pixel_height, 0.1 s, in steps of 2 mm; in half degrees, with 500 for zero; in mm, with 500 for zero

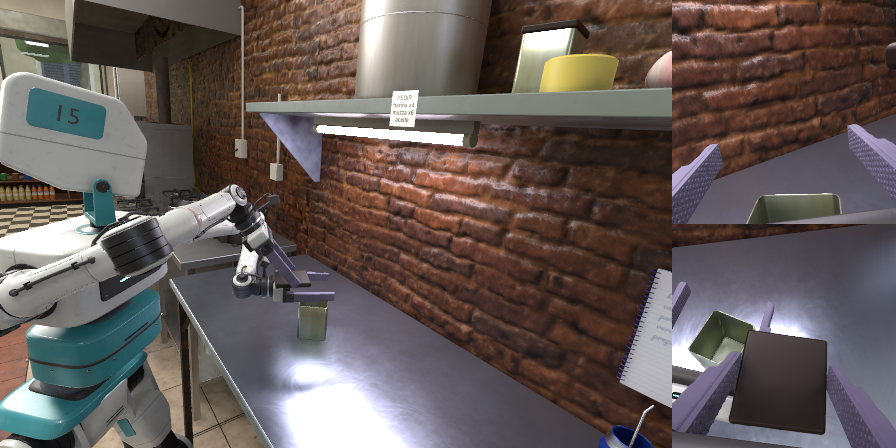R -92 389 872, 60 79 14, 23 -1 -97, 87. L 7 476 997, 99 0 14, 14 0 -99, 128. Camera 1522, 2 26 96, 100 -7 0

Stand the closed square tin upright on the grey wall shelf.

R291274567500500500490 L325291513500504500500
